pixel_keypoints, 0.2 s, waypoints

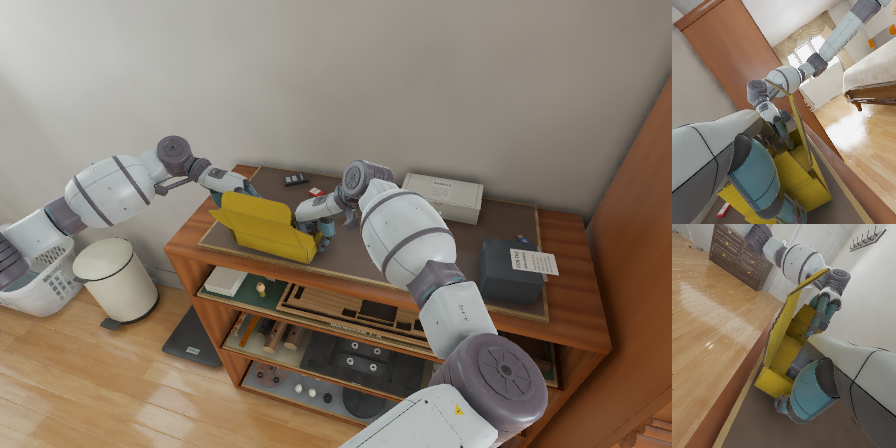R -54 51 958, -2 71 71, -93 -27 24, 0, tips 21 44 152, 25 68 154, 9 56 76. L -212 -12 979, 49 75 45, -80 17 58, 67, tips 22 4 152, 21 -112 154, 9 -54 93. Base. Camera 715, -5 -74 -68

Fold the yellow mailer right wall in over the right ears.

R477483513481537511474534511t502512497i501493497m500499503 L388437504408495499426487508t499496501i500503500m500500500
